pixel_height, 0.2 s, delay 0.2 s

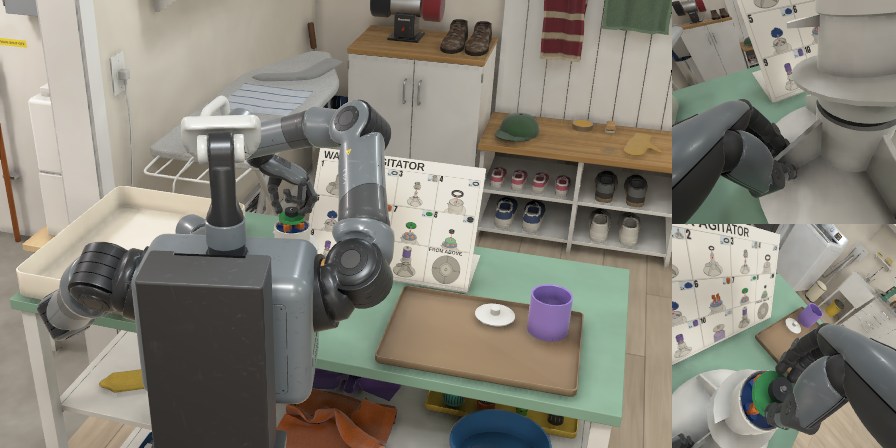R -94 905 1804, 1 100 0, 100 -1 0, 37, tips 17 20 124, 26 73 125, 6 73 124, -13 41 65. L -168 1122 1835, 43 88 -19, -41 0 -91, 0, tips 17 -38 123, 24 -54 124, 6 -54 124, -13 -55 120. Base. Camera 1161, 0 46 89, 100 -1 0

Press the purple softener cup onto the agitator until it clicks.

R290199274500500500499t500500500i500500500m500500500r500500502 L261283036500500500500t507463479i498526486m500513493r500505498 B500500500
